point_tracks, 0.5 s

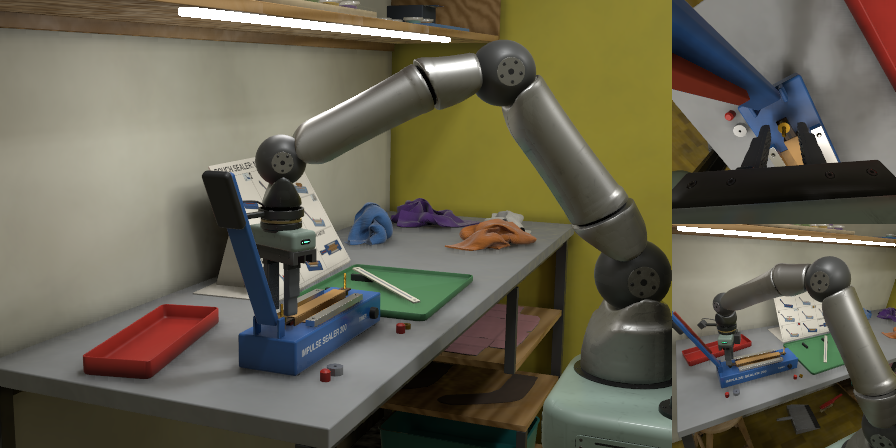R -84 124 1399, -1 99 17, -68 -13 72, 33. Camera 452, 1 -99 -17
0: (280.2, 227.0, 1.379)
1: (291.6, 307.0, 1.380)
2: (269.8, 300.5, 1.418)

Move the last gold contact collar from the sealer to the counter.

0: (280.3, 235.1, 1.381)
1: (291.6, 315.0, 1.382)
2: (269.8, 308.2, 1.420)
